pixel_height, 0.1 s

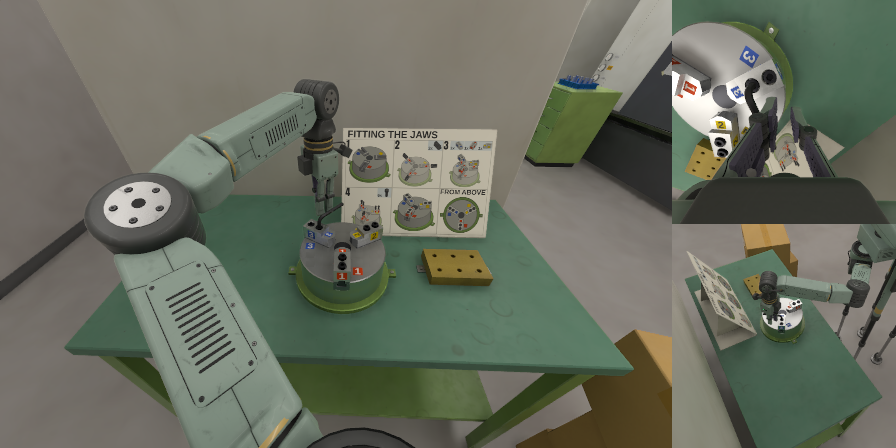R -37 367 536, 1 100 -2, -54 2 84, 17. Base. Camera 528, 0 63 78, 100 0 0

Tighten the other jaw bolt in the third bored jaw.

R337209162501492500501 B500500500
